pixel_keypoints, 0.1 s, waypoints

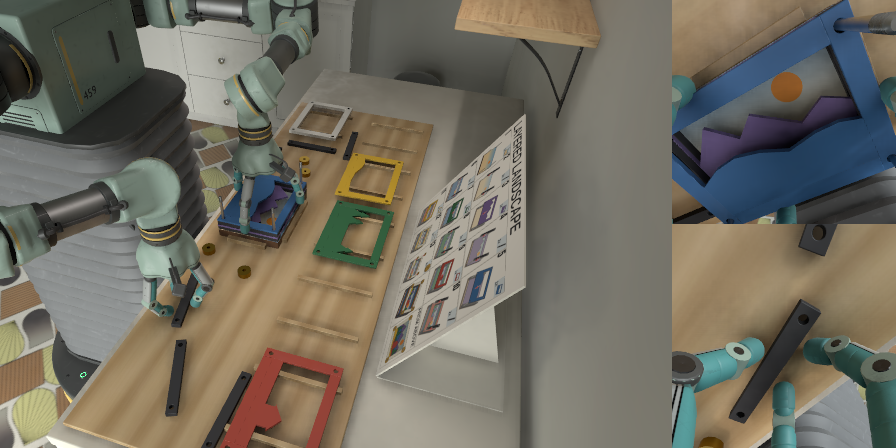R -265 126 832, -4 75 66, -100 -8 3, 34, tips 0 -25 147, 21 12 147, -22 12 147. L -150 -44 989, -3 75 66, -28 63 -73, 140, tips 0 80 146, 68 -36 147, -68 -36 147. Base. Camera 1499, 3 -75 -66

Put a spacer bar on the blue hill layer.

R331535501357612501332609500t500506500i495497500m505497500 L421391500411500505439435496t500501500i500500501m500500501 B500500500
